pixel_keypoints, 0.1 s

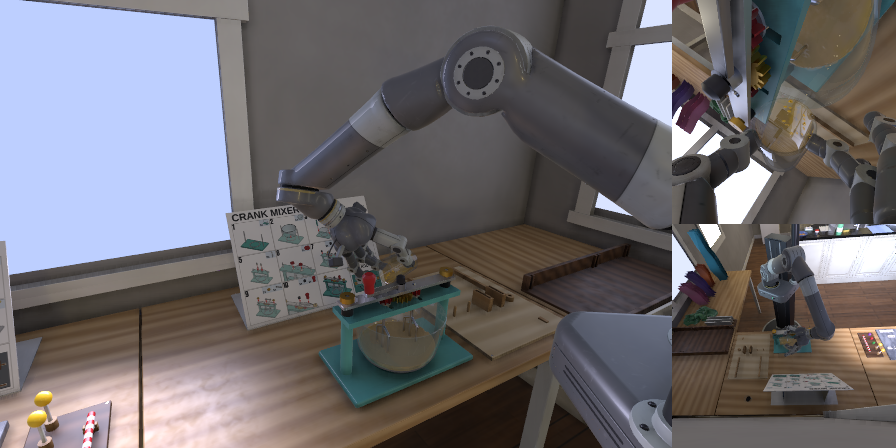R 132 89 820, 74 58 33, -56 26 79, 48, tips 0 -38 175, 30 95 176, 0 34 177, -30 94 177. Base. Camera 1342, 1 -95 -32

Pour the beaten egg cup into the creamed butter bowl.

R528496517567552517550558497t500519495i500500500m500475492r500500500 B500500500
